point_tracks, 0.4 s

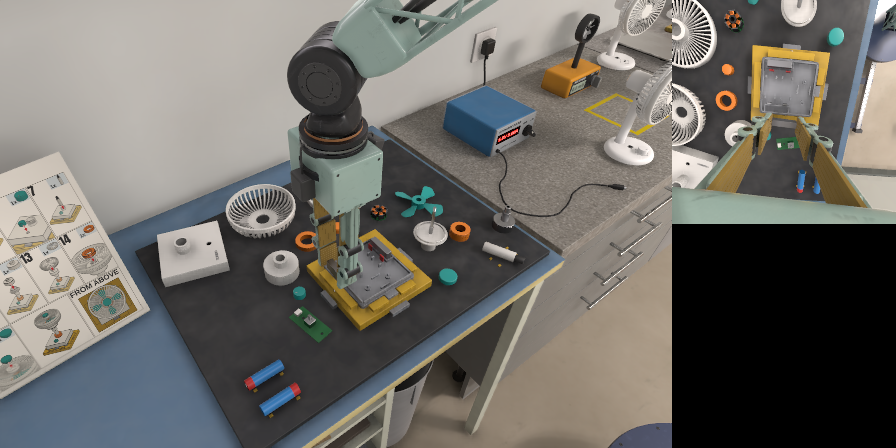R 1 64 789, 2 73 68, 54 57 -62, 47. Camera 689, -2 -72 -69
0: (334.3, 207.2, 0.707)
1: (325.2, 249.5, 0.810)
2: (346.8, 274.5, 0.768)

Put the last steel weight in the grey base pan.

0: (337.9, 199.5, 0.729)
1: (328.9, 242.2, 0.830)
2: (350.0, 263.6, 0.793)
